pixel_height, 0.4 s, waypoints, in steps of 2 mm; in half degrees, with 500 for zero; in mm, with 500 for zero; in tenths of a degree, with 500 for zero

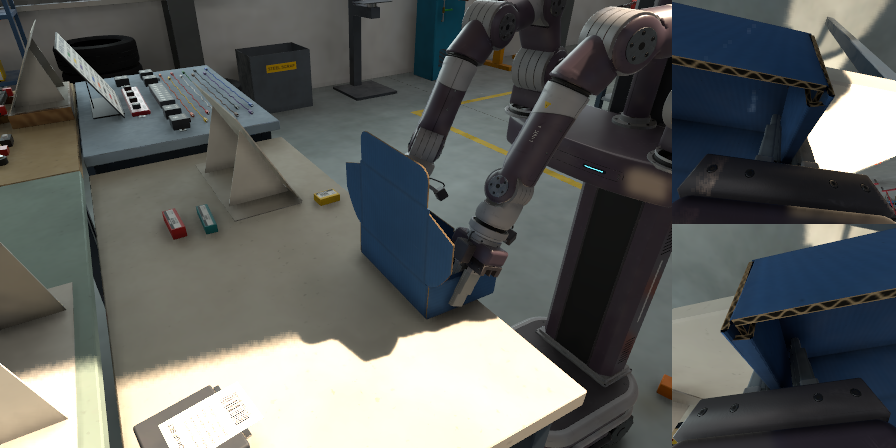R 95 577 894, -37 91 -18, 45 0 -89, 21. L 201 575 680, -38 91 -18, 44 1 -90, 13. Base. Camera 1404, -2 52 86, 100 3 0

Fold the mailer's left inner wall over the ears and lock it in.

R385238412500500500499 L452300409500500500494 B500500500
